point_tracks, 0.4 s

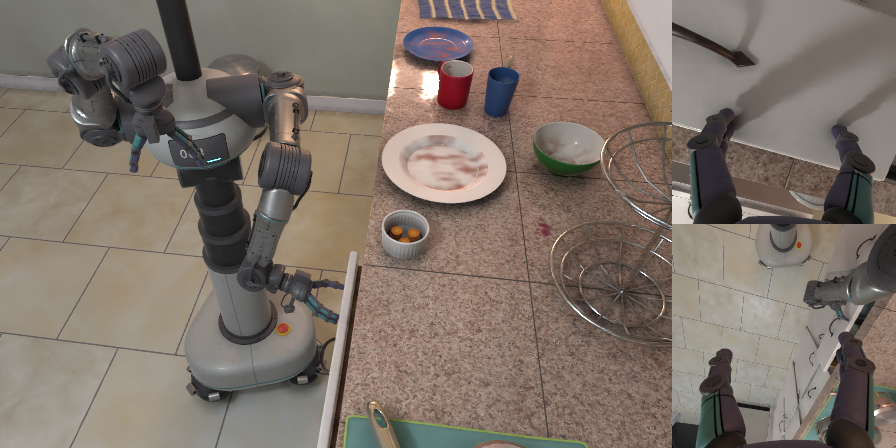R -256 -94 811, 2 69 73, 98 -15 12, 83, tips 0 -50 96, 8 49 97, -8 49 97. L 2 154 1058, 93 36 7, 15 -56 82, 81, tips 0 46 96, 8 -45 97, -8 -47 97. Camera 970, -2 -69 -73
0: (144.2, 92.9, 0.724)
1: (131.2, 166.0, 0.805)
2: (200.5, 156.5, 0.818)
3: (0.000, -0.050, 0.096)
4: (0.008, 0.049, 0.097)
5: (-0.008, 0.049, 0.097)
10: (279.2, 279.5, 1.049)
11: (339.8, 284.1, 1.099)
12: (332.1, 318.6, 1.017)
13: (0.000, 0.046, 0.096)
14: (0.008, -0.045, 0.097)
15: (-0.008, -0.047, 0.097)

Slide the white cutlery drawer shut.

0: (144.4, 93.0, 0.724)
1: (131.4, 166.0, 0.805)
2: (200.7, 156.6, 0.818)
10: (302.4, 288.7, 1.052)
11: (364.4, 288.9, 1.090)
12: (357.9, 322.7, 1.007)
13: (0.000, 0.047, 0.096)
14: (0.008, -0.046, 0.097)
15: (-0.008, -0.046, 0.097)
